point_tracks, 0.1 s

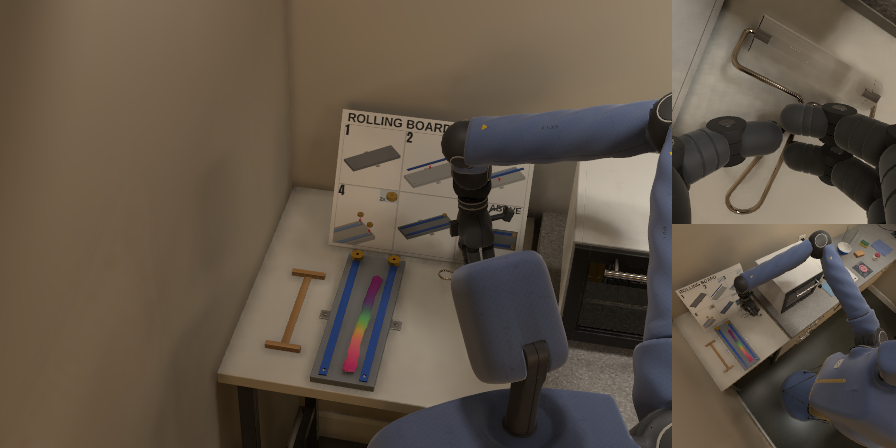R 293 115 2222, 11 83 54, 20 52 -83, 0, tips 0 -13 159, 15 7 159, -15 11 161. Base. Camera 1527, 0 -78 -63
0: (473.2, 230.3, 2.157)
1: (473.8, 275.2, 2.230)
2: (476.8, 280.6, 2.214)
3: (0.000, -0.013, 0.159)
4: (0.015, 0.007, 0.159)
5: (-0.015, 0.011, 0.161)
base: (0.000, 0.000, 0.000)

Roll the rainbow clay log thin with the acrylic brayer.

0: (464.7, 233.2, 2.168)
1: (473.2, 278.5, 2.236)
2: (476.2, 283.3, 2.218)
3: (0.000, -0.009, 0.157)
5: (-0.015, 0.006, 0.159)
